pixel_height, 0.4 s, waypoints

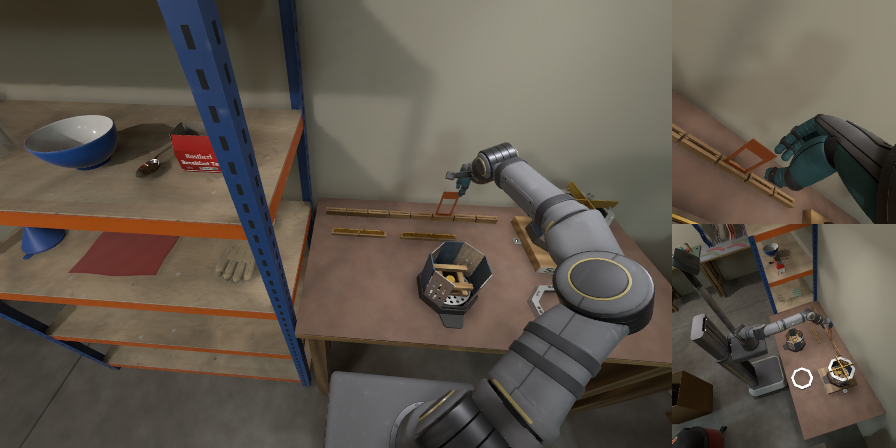R 360 508 604, 3 100 8, 26 -9 96, 20, tips 12 23 105, 18 55 105, 4 56 106. Base. Camera 668, 0 73 68, 100 0 0

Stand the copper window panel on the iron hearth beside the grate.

R453186140500479500499t500500500i500501500m500500500 B500500500
